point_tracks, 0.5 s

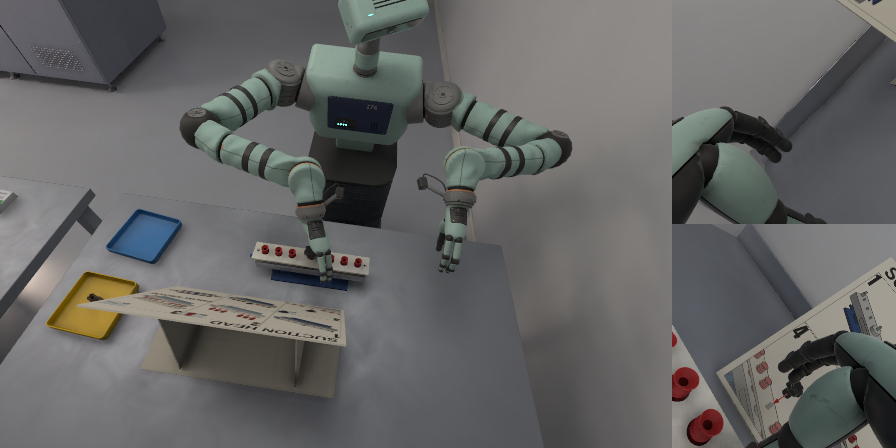R -32 92 721, -1 73 68, 23 67 -71, 75, tips 16 -7 104, 20 81 106, 5 81 105. L 233 72 681, -11 84 53, 10 -53 85, 60, tips 12 -3 105, 20 -76 105, 5 -76 106. Base. Camera 1611, 6 -58 -81
0: (320.0, 225.3, 0.640)
1: (317.3, 248.1, 0.755)
2: (325.3, 279.2, 0.688)
3: (0.016, -0.007, 0.104)
4: (0.020, 0.081, 0.106)
5: (0.005, 0.081, 0.105)
10: (459.0, 208.6, 0.617)
11: (438.0, 245.1, 0.715)
12: (445.0, 267.8, 0.648)
13: (0.012, -0.003, 0.105)
14: (0.020, -0.076, 0.105)
15: (0.005, -0.076, 0.106)
base: (0.000, 0.000, 0.000)

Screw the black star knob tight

0: (307.0, 230.0, 0.632)
1: (306.7, 253.9, 0.744)
2: (312.9, 282.5, 0.683)
3: (0.010, 0.003, 0.105)
10: (458.8, 208.8, 0.617)
11: (437.9, 245.4, 0.715)
12: (444.8, 267.9, 0.648)
13: (0.013, -0.003, 0.105)
14: (0.020, -0.076, 0.106)
